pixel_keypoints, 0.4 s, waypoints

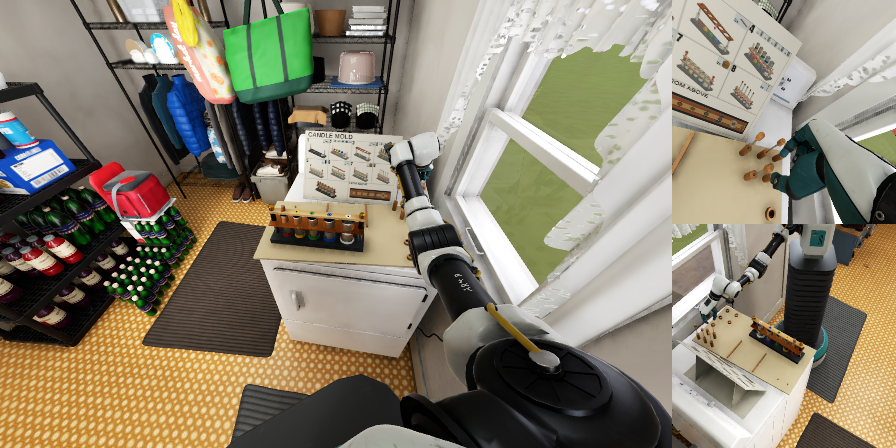R 276 -140 834, 0 73 68, 41 -62 66, 14, tips 15 26 125, 15 67 126, 6 43 74, -10 40 66, -21 39 60. Base. Head -26 43. Camera 1558, 0 -73 -69

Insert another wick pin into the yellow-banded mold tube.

R578411529569459524571449531t500500500i500500500m500500499r500500500l500500500
